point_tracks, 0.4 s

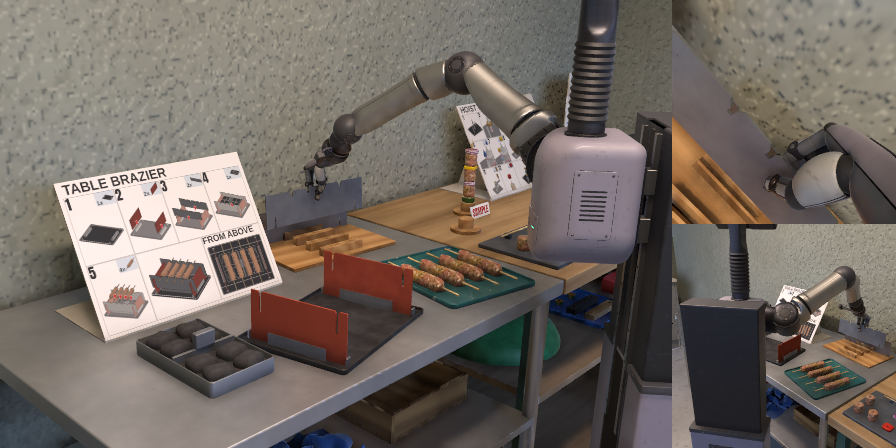R -50 -69 1922, -2 95 31, -67 -24 70, 0, tips 12 33 104, 19 42 105, 5 42 105, -9 36 47. Base. Camera 641, 2 -95 -30
0: (315.0, 145.7, 1.886)
1: (317.0, 195.4, 1.915)
2: (311.6, 193.6, 1.929)
3: (0.012, 0.033, 0.104)
4: (0.019, 0.042, 0.105)
5: (0.005, 0.042, 0.105)
6: (-0.009, 0.036, 0.047)
base: (0.000, 0.000, 0.000)

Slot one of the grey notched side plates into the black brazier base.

0: (326.6, 148.6, 1.797)
1: (327.7, 200.5, 1.829)
2: (321.0, 198.7, 1.840)
3: (0.018, 0.063, 0.086)
4: (0.015, 0.026, 0.097)
5: (0.003, 0.027, 0.095)
6: (-0.009, 0.035, 0.047)
